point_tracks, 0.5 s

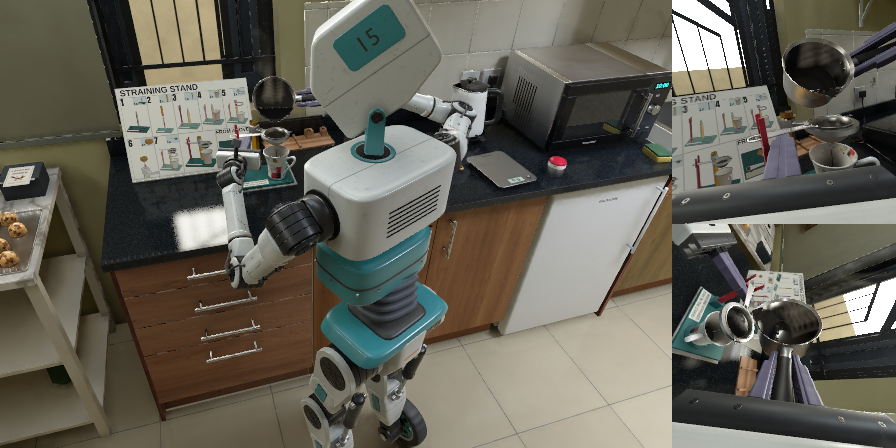R -113 -409 1598, -81 -3 58, -4 -99 -10, 26. L -289 -283 1607, 6 -60 80, 100 6 -3, 0. Base. Camera 1850, 3 -79 -62
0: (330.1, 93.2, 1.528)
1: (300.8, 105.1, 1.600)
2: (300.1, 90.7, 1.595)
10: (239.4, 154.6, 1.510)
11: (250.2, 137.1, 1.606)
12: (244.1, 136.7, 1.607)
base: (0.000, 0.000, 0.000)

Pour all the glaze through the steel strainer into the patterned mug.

0: (330.5, 93.1, 1.527)
1: (300.7, 100.7, 1.597)
2: (300.5, 94.1, 1.595)
10: (239.5, 155.2, 1.512)
11: (250.3, 136.9, 1.606)
12: (244.2, 136.6, 1.607)
